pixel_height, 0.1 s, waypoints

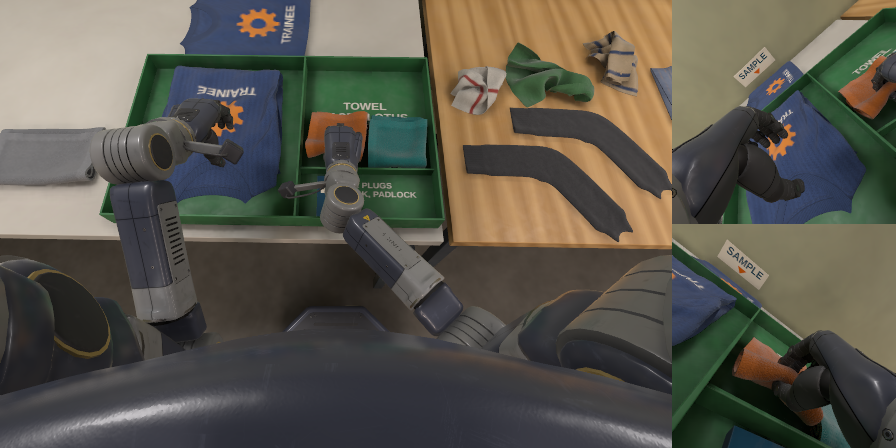R -2 643 441, 1 84 54, 2 -54 84, 5, tips 17 39 123, 23 58 126, 4 59 126, -12 53 122, -28 54 109. L -212 522 367, 2 98 18, -8 18 -98, 60, tips 15 -9 125, 21 -84 126, 4 -85 126, -12 -85 121, -28 -87 109. Base. Head 0 69. Camera 684, 0 93 36, 100 0 0

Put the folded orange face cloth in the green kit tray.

R334148037499500500495t502526488i497484493m501491496r499499500l500500500 L222141162499501500501t500500500i500500500m500500500r500500500l500500500 B500499500 E501499
